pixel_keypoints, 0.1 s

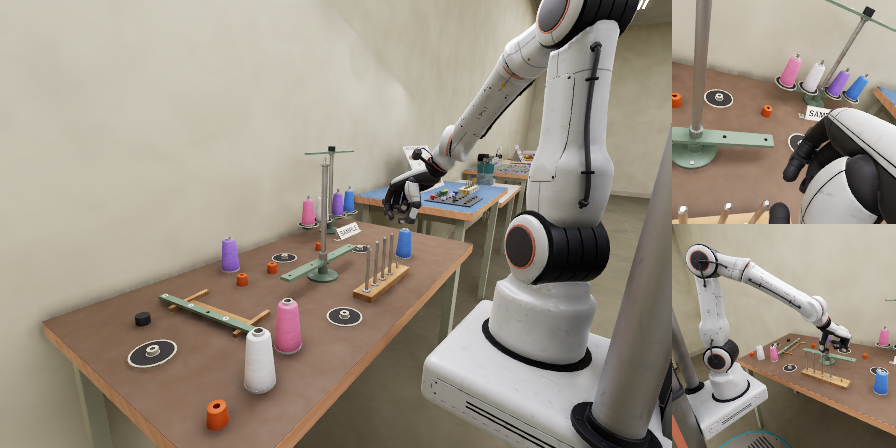R 185 -4 1045, -23 96 17, -45 -26 85, 15, tips 24 41 155, 25 92 157, 9 62 106, -14 57 94, -30 56 85. Base. Camera 458, 3 -96 -27

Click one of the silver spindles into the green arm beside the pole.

R569448501564508500555501508t500500501i500500500m500500501r500499500l500500500 B500500500
